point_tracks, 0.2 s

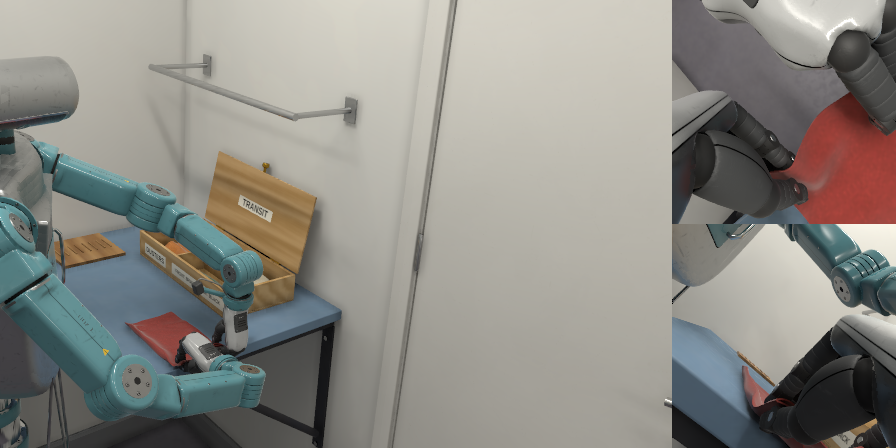R -336 293 1539, -57 37 74, -38 -91 17, 0, tips 13 35 125, 17 49 125, 5 48 125. L -266 277 1599, -53 45 72, -43 -87 24, 0, tips 14 -38 125, 22 -50 125, 4 -47 126. Base. Camera 1675, 9 -93 -36
0: (203.1, 345.7, 1.450)
1: (180.7, 363.5, 1.537)
2: (177.6, 354.7, 1.540)
3: (0.013, 0.035, 0.125)
4: (0.017, 0.049, 0.125)
5: (0.005, 0.048, 0.125)
10: (239.2, 327.8, 1.513)
11: (214.4, 342.5, 1.601)
12: (217.9, 350.7, 1.597)
13: (0.014, -0.038, 0.125)
14: (0.022, -0.050, 0.125)
15: (0.004, -0.047, 0.126)
base: (0.000, 0.000, 0.000)

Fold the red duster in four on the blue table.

0: (201.4, 341.2, 1.450)
1: (180.3, 361.1, 1.537)
2: (177.0, 352.4, 1.541)
3: (0.018, 0.060, 0.116)
4: (0.020, 0.035, 0.118)
5: (0.005, 0.041, 0.121)
10: (237.5, 322.5, 1.515)
11: (213.7, 339.4, 1.603)
12: (217.3, 347.4, 1.598)
13: (0.017, -0.060, 0.116)
14: (0.020, -0.035, 0.119)
15: (0.005, -0.040, 0.121)
